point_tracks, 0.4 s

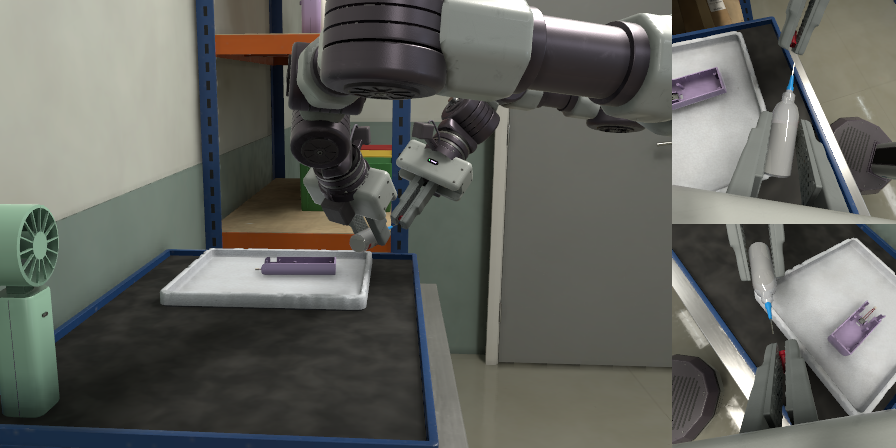R 92 3 1061, -56 78 -30, -80 -41 44, 6. L 54 19 987, 32 58 75, 82 23 -52, 26. Camera 308, 0 -98 -20
0: (435.8, 165.9, 1.096)
1: (402.7, 228.6, 1.055)
2: (388.2, 221.5, 1.066)
10: (347.3, 183.7, 0.897)
11: (386.8, 240.0, 0.975)
12: (359.6, 232.2, 0.999)

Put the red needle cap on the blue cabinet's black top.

0: (431.8, 155.6, 1.061)
1: (393.8, 219.4, 1.025)
2: (383.2, 214.5, 1.037)
10: (323.1, 194.8, 0.859)
11: (351.4, 249.6, 0.948)
12: (338.2, 246.9, 0.956)
